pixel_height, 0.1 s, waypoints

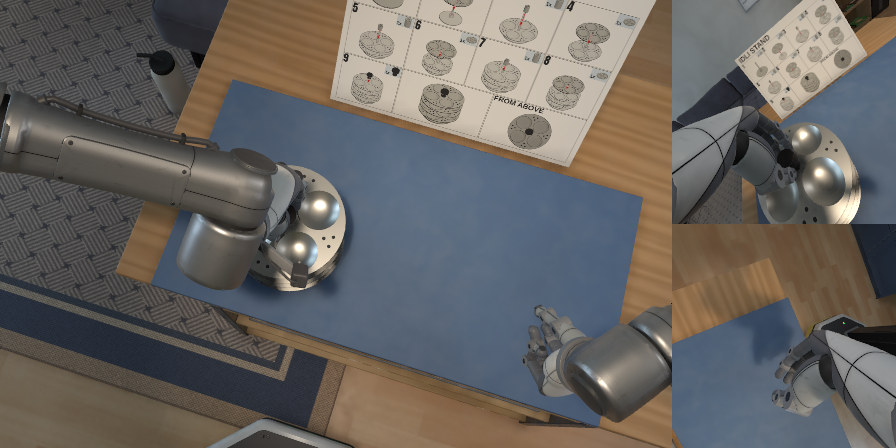R 287 907 125, -16 67 73, 14 74 -65, 16, tips 16 34 134, 25 67 135, 7 67 135, -11 43 71. L -69 876 271, 0 100 0, -32 0 -95, 23, tips 15 -31 134, 26 -72 135, 5 -70 135, -11 -46 60. Base. Camera 1039, 0 96 28, 100 0 0

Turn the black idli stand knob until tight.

R541323133500500500499t500500500i500501499m500500500r500500500 L283214163500501500487t500501500i499499500m499500500r500500500 B499501500
